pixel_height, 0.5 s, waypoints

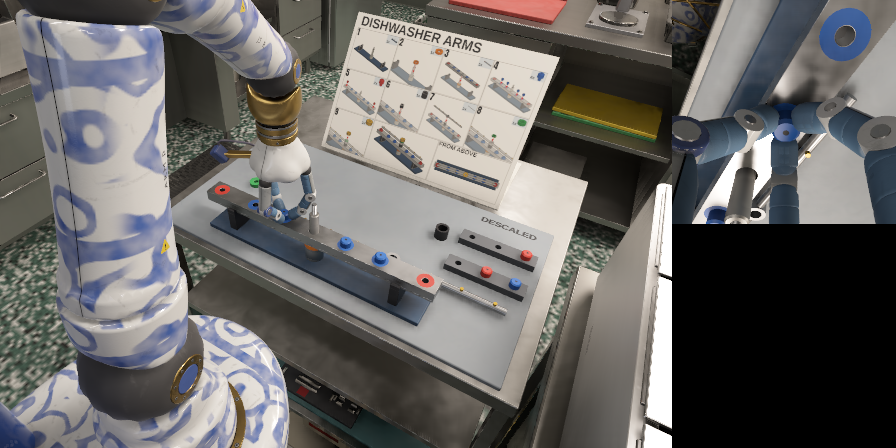R -74 507 568, 1 100 0, 51 -1 86, 10, tips 0 -12 145, 12 7 145, -12 7 145. Base. Camera 598, 2 68 73, 100 -3 0

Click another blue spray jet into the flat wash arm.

R284212088499500500531t500534474i460477458m540476458 B500500500
